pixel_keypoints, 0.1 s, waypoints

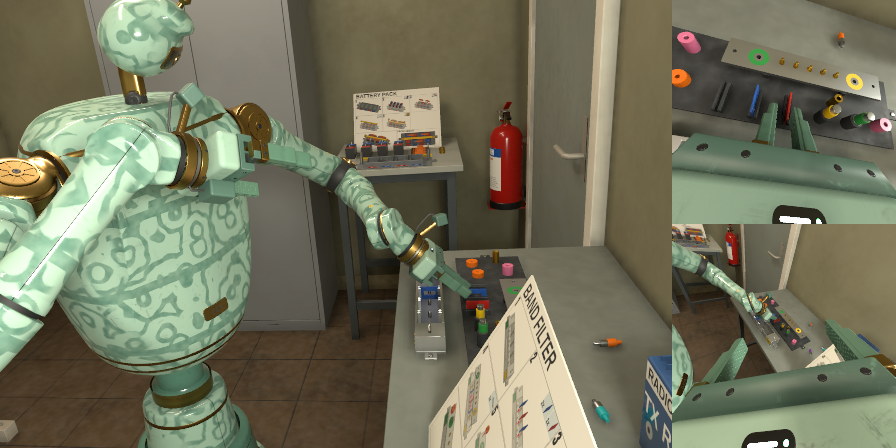R -85 -67 780, 73 6 68, 67 -27 -69, 110. L 269 135 1190, 79 60 10, -14 35 -93, 20. Camera 1469, -10 -94 -34

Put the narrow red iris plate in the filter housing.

R361409500412448500468402500 L586546493630605490629590495
